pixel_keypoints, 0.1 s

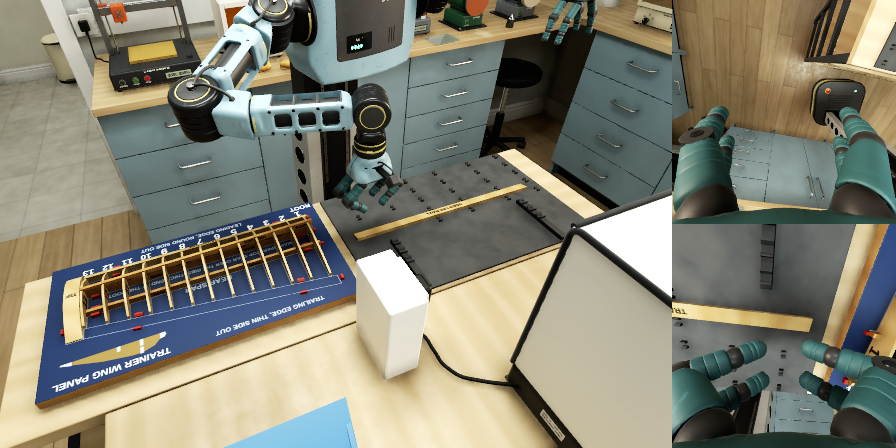R 67 -37 882, 3 75 66, -87 35 -35, 29, tips 19 -23 109, 19 23 109, -19 23 110, -19 -23 109. L 609 -503 1110, 3 75 66, -83 38 -40, 112, tips 19 66 131, 19 -66 131, -19 -66 131, -19 66 131. Base. Camera 1482, -3 -75 -66

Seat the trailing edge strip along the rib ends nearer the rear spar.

R547396508551463509537475505t500500500i500499500m500500500r500500500 L745141500 B500500500
